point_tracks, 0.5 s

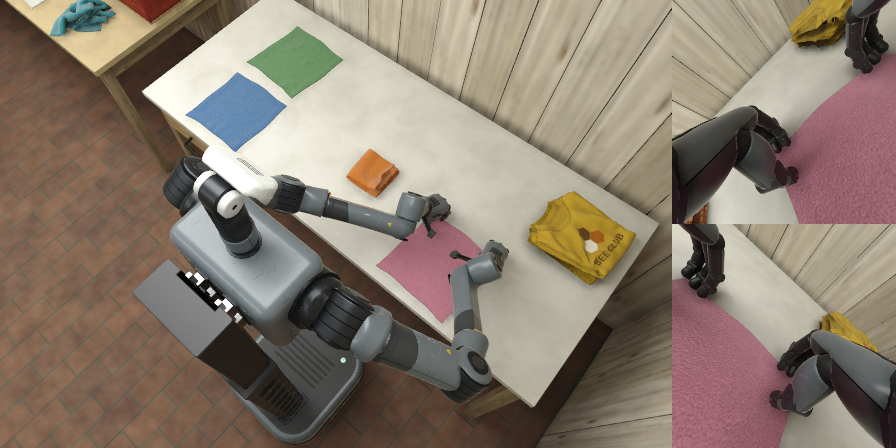R 448 114 1494, 5 43 90, 61 -73 31, 31, tips 17 23 123, 26 70 125, 6 70 124, -15 71 121. L 310 -11 1563, 4 44 90, -80 55 -23, 32, tips 17 -22 123, 26 -71 124, 6 -70 124, -15 -71 121. Base. Camera 2230, -4 -44 -90
0: (492.9, 245.2, 1.386)
1: (479.1, 267.2, 1.486)
2: (487.9, 254.4, 1.502)
3: (0.017, 0.023, 0.123)
4: (0.026, 0.070, 0.125)
5: (0.006, 0.070, 0.124)
6: (-0.015, 0.071, 0.121)
10: (439.0, 201.3, 1.455)
11: (427.2, 223.9, 1.557)
12: (439.5, 214.9, 1.569)
13: (0.017, -0.022, 0.123)
14: (0.026, -0.071, 0.124)
15: (0.006, -0.070, 0.124)
16: (-0.015, -0.071, 0.121)
base: (0.000, 0.000, 0.000)

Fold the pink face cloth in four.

0: (491.6, 247.7, 1.388)
1: (480.4, 265.6, 1.492)
2: (483.9, 260.7, 1.499)
3: (0.021, 0.062, 0.109)
4: (0.023, 0.047, 0.118)
5: (0.006, 0.057, 0.121)
6: (-0.014, 0.062, 0.121)
10: (436.7, 203.3, 1.457)
11: (428.7, 223.0, 1.562)
12: (433.5, 219.5, 1.567)
13: (0.021, -0.060, 0.108)
14: (0.024, -0.049, 0.118)
15: (0.006, -0.058, 0.120)
16: (-0.014, -0.064, 0.121)
